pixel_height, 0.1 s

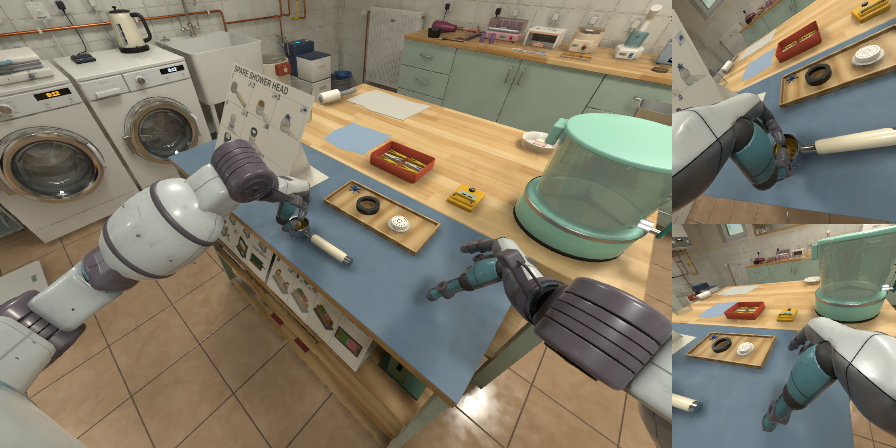R 227 433 317, -48 77 42, 66 0 75, 85, tips 21 -14 152, 22 129 153, 9 54 93. L -100 487 502, 0 100 0, -36 0 -93, 0, tips 24 -43 133, 27 -70 135, 8 -54 86. Base. Head 24 44. Camera 514, 0 70 71, 100 0 0

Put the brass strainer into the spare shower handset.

R452268080500500500501t500500500i501500500m500500501 L296221029500500500501t500501500i500499500m500500500 B500500500 E500500
